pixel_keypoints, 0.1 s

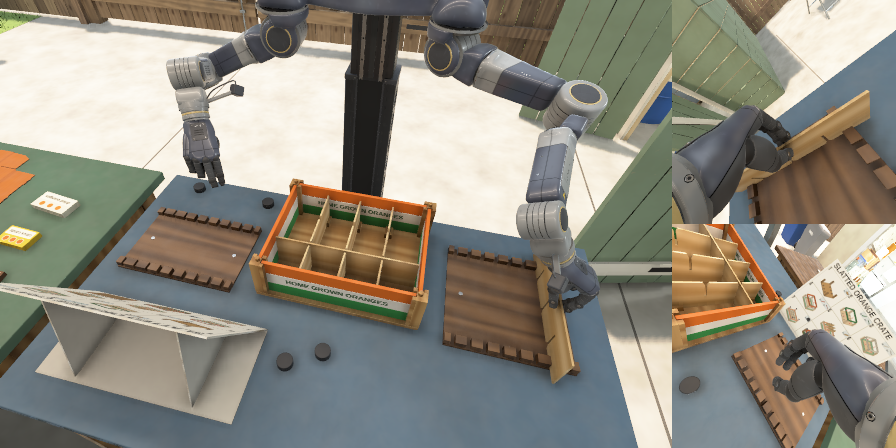R -287 -113 892, -1 69 73, 27 70 -66, 17, tips 15 31 124, 23 63 125, 7 63 125, -10 40 66, -21 39 59. L 464 167 768, -1 68 73, -97 -19 16, 0, tips 15 -39 124, 23 -53 126, 7 -53 125, -9 -40 58, -21 -40 53. Base. Camera 749, 1 -68 -73

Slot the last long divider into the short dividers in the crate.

R369365500381423497382435503t500499500i500500500m500500500r500500499l500500500 L753560483t502482493i498509496m498508496r499499499l500499499 B500500500
